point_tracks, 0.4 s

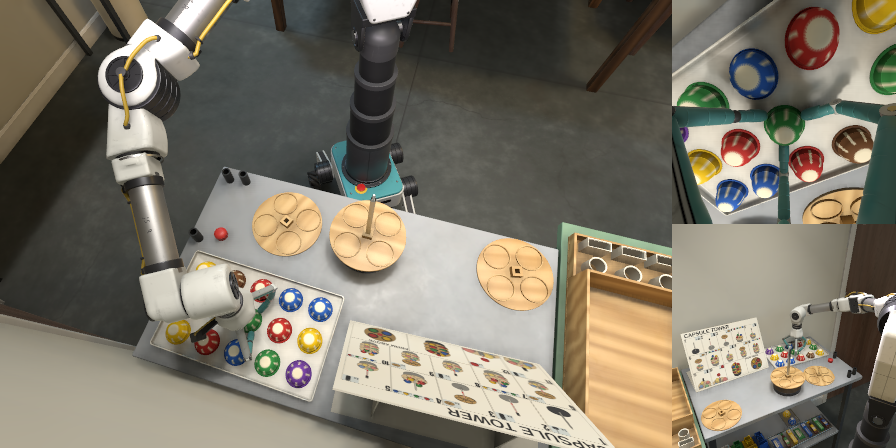R -197 229 880, 1 41 91, -23 -88 40, 50, tips 0 -31 170, 28 16 170, -27 16 170. Base. Camera 879, -1 -41 -91
0: (237.9, 310.7, 0.770)
1: (252.9, 336.1, 0.865)
2: (248.6, 306.3, 0.894)
3: (0.000, -0.031, 0.170)
4: (0.028, 0.016, 0.170)
5: (-0.027, 0.016, 0.170)
base: (0.000, 0.000, 0.000)

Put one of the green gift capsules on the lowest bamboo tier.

0: (238.5, 311.1, 0.775)
1: (252.8, 332.8, 0.873)
2: (249.4, 309.9, 0.895)
3: (0.000, -0.027, 0.168)
4: (0.022, 0.013, 0.168)
5: (-0.022, 0.013, 0.168)
